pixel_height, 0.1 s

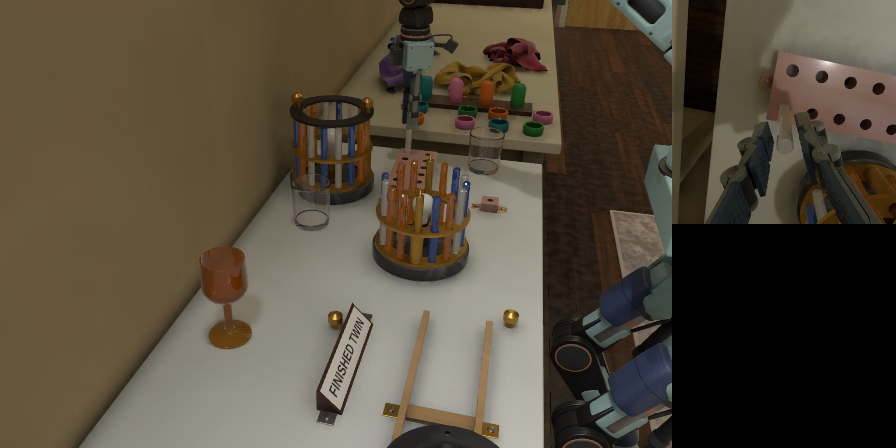R 171 545 1410, 0 100 0, 20 0 -98, 25. Base. Camera 669, 0 51 86, 100 0 0

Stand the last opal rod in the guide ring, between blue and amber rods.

R409116125500500500475 B500500500
